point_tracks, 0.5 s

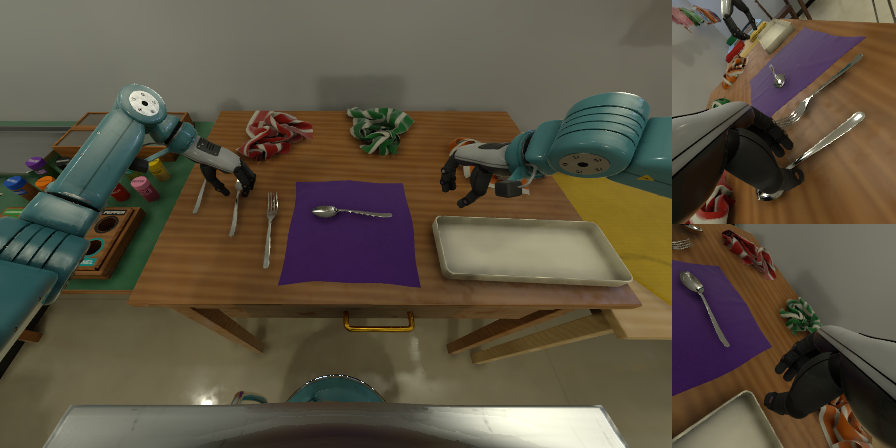R 235 -60 486, -1 57 82, -34 -77 54, 28, tips 15 25 124, 21 68 125, 4 68 125. L -240 -79 589, 1 58 81, -100 4 -2, 28, tips 15 -25 125, 21 -68 125, 4 -68 125. Base. Head 0 55. Camera 1291, 0 -57 -82
0: (485.3, 140.9, 0.388)
1: (462.0, 201.4, 0.473)
2: (447.4, 184.2, 0.499)
3: (0.015, 0.025, 0.124)
4: (0.021, 0.068, 0.125)
5: (0.004, 0.068, 0.125)
10: (213.6, 148.3, 0.491)
11: (223.9, 190.3, 0.588)
12: (244.3, 189.6, 0.589)
13: (0.015, -0.025, 0.125)
14: (0.021, -0.068, 0.125)
15: (0.004, -0.068, 0.125)
base: (0.000, 0.000, 0.000)
head: (0.001, 0.959)

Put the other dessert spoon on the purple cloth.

0: (485.7, 140.8, 0.388)
1: (462.5, 201.3, 0.473)
2: (447.9, 184.3, 0.499)
4: (0.021, 0.067, 0.125)
10: (216.6, 154.3, 0.503)
11: (226.2, 194.5, 0.600)
12: (246.1, 193.8, 0.601)
13: (0.015, -0.026, 0.125)
